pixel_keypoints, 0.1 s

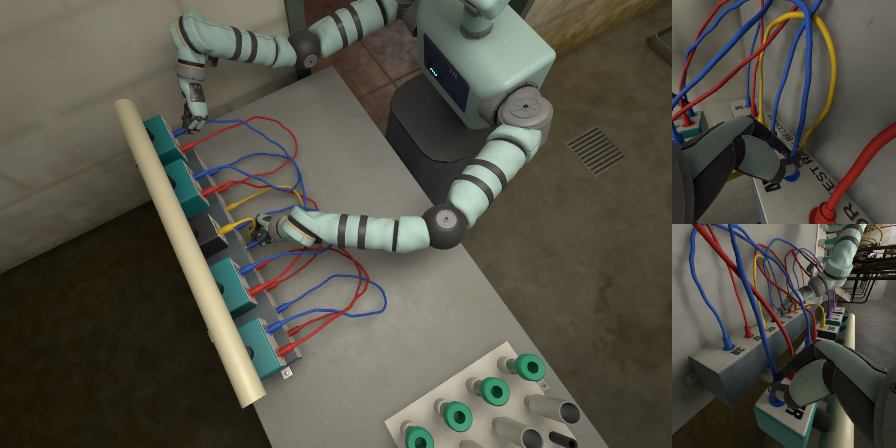R -355 -228 839, -64 48 59, 50 85 -15, 0, tips 16 33 103, 16 48 104, 6 38 53. L -203 45 897, -54 65 54, 48 76 -43, 0, tips 21 -32 103, 13 -51 105, 5 -37 56. Base. Camera 912, -2 -34 -94

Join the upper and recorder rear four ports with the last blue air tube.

R372303504349351504353361504t497495501i499502500m500499506 L441477506422529505419520505t492506501i500499500m500501503 B501500500
